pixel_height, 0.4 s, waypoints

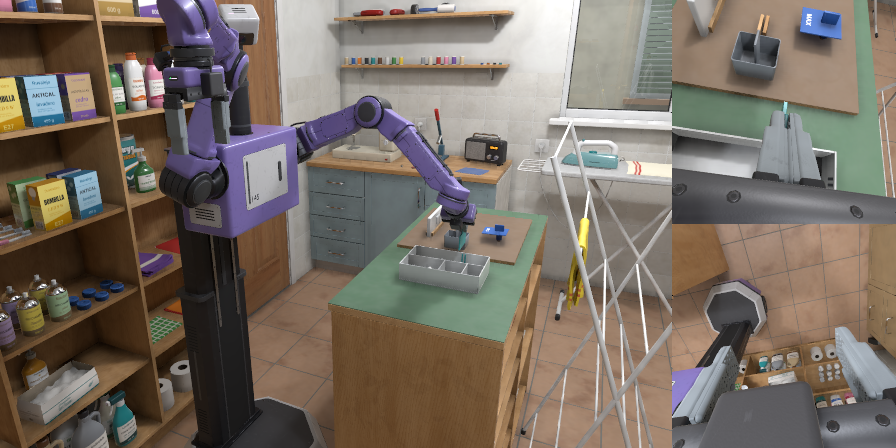R -232 156 874, 0 100 0, -47 0 -88, 94. L 382 545 1493, 33 67 66, 90 0 -44, 3. Base. Camera 690, -1 33 94, 100 2 0

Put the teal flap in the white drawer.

R201141534 L462231140500500500497 B500500500
